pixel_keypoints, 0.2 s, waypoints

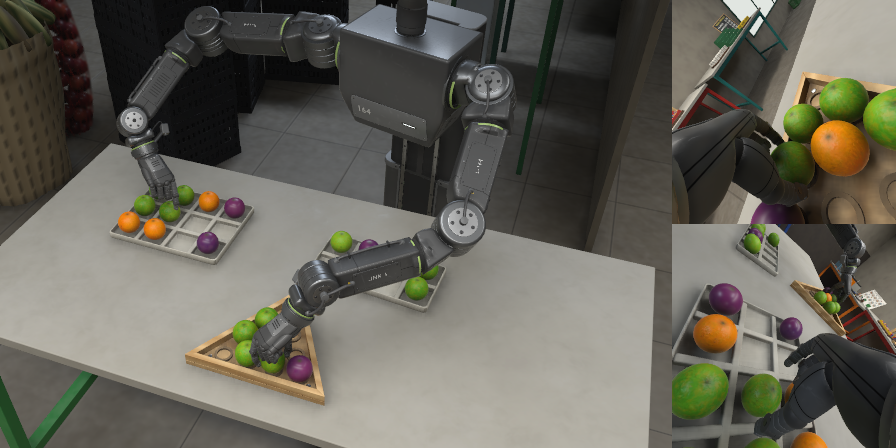R -416 -64 1820, -1 77 64, 64 49 -58, 47, tips 12 -1 105, 13 79 105, 5 37 62, -8 34 55, -18 33 50. L -127 265 1465, -1 77 64, 91 -26 33, 31, tips 12 -9 105, 13 -67 105, 5 -38 53, -8 -35 47, -18 -35 43. Base. Camera 1191, 1 -77 -64

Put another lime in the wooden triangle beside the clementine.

R326400500t500500500i500500500m500500500l500500499 L433635499444693498427702501t501488499i501512498m500500500r500501501l500500500 B500500500
